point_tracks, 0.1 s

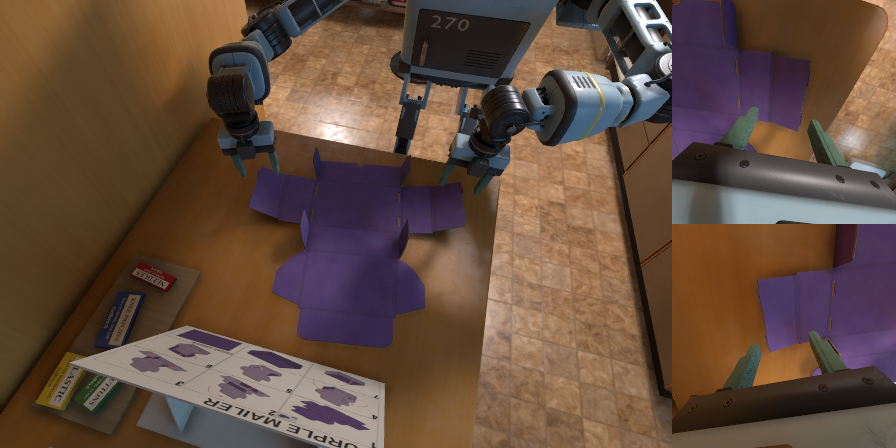R -178 -126 889, 9 57 81, 100 -7 -6, 67. L 282 -90 865, -11 54 83, 97 25 -4, 70. Base. Camera 1544, 1 -57 -82
0: (243.6, 128.7, 0.791)
1: (239.9, 170.2, 0.891)
2: (276.9, 167.1, 0.886)
10: (482.4, 145.5, 0.765)
11: (479.1, 188.1, 0.863)
12: (440.3, 178.3, 0.867)
base: (0.000, 0.000, 0.000)

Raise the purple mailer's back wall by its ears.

0: (252.3, 136.3, 0.779)
1: (242.2, 181.9, 0.872)
2: (288.4, 169.2, 0.884)
10: (473.1, 146.7, 0.759)
11: (470.2, 191.7, 0.855)
12: (431.3, 173.0, 0.870)
